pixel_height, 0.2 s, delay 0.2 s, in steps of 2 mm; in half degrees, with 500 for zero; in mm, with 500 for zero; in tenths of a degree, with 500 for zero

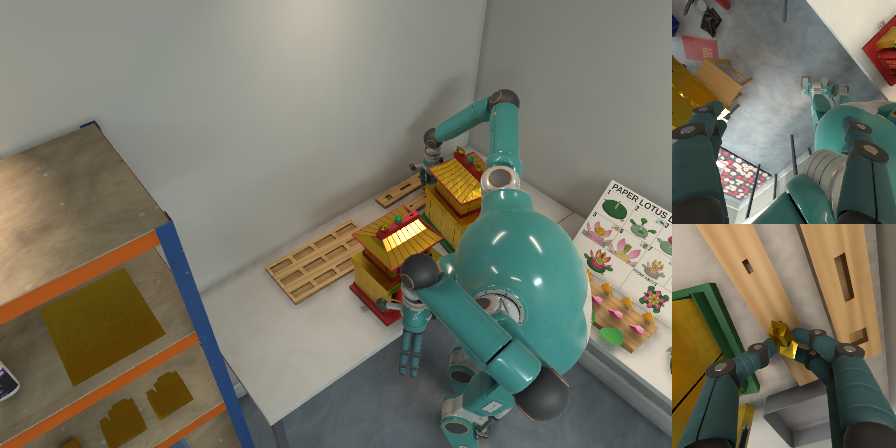R 279 1461 1638, -1 100 2, -26 -2 97, 10, tips 0 -14 145, 12 16 146, -12 12 145. L 115 1068 693, 0 100 0, 27 0 96, 126, tips 0 75 145, 12 -74 147, -12 -74 147. Base. Camera 2268, -4 71 71, 100 5 0

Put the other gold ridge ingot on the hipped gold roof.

R422174445499501500497t500501500i500498499m500500500 L413340600 B500500500
